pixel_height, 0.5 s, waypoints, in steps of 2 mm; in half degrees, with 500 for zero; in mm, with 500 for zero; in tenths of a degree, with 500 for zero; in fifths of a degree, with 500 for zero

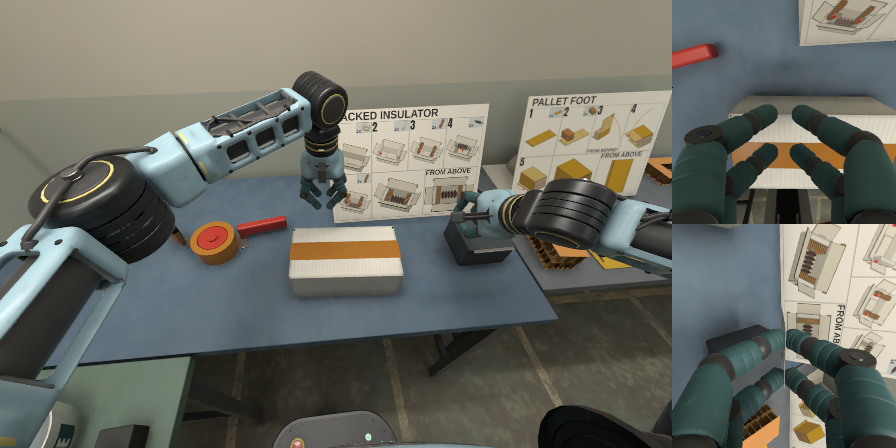R 267 398 358, -5 74 67, -6 -67 74, 0, tips 19 -5 130, 19 7 130, -19 6 131, -19 -6 131. L -27 409 419, -1 100 5, 100 1 3, 10, tips 19 14 131, 19 -13 131, -19 -13 131, -19 13 131. Base. Head -6 50. Camera 1410, 0 77 64, 100 0 0

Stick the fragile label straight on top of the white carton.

R387210506507503501500t500507497i500489495m500488494r500512494 L323197500500502500500t500501500i500500500m500500500r500501500 B500500500
